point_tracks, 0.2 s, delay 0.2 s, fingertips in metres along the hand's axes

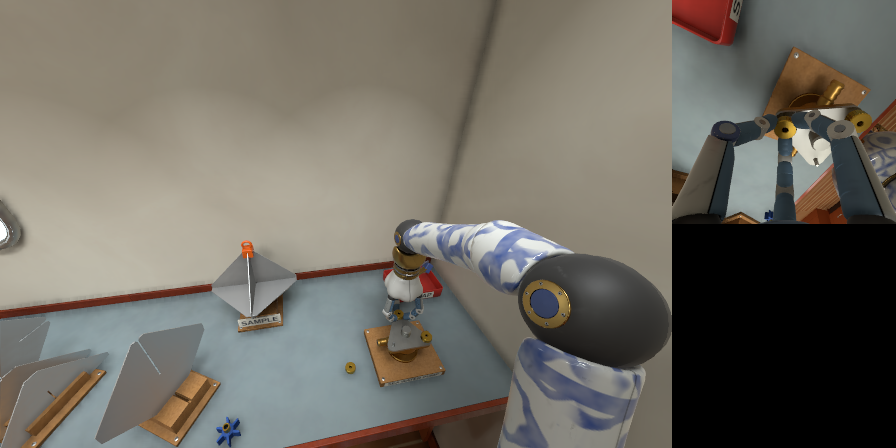R 167 238 682, 1 84 54, 10 53 -84, 19, tips 0 -17 146, 17 8 146, -14 9 145. Base. Camera 669, 0 -84 -54
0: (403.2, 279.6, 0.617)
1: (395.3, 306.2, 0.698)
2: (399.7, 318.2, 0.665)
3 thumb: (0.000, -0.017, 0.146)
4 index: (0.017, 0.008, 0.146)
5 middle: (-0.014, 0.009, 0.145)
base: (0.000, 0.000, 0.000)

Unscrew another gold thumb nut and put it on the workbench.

0: (403.4, 279.1, 0.617)
1: (395.7, 308.1, 0.691)
2: (398.7, 315.5, 0.671)
3 thumb: (0.000, -0.007, 0.141)
4 index: (0.005, 0.002, 0.139)
5 middle: (-0.004, 0.002, 0.139)
